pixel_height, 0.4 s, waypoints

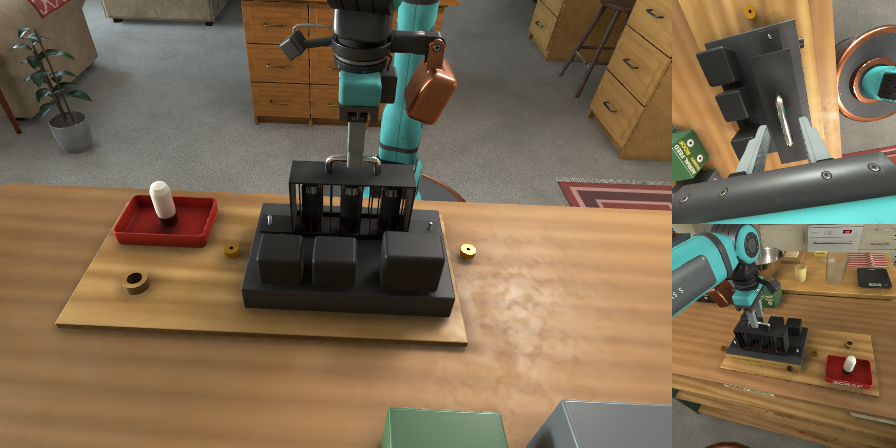R 34 340 525, 0 100 0, 4 0 100, 40. Base. Camera 547, 1 68 74, 100 -2 0

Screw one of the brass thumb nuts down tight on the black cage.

R398140222500491514497 B500500500
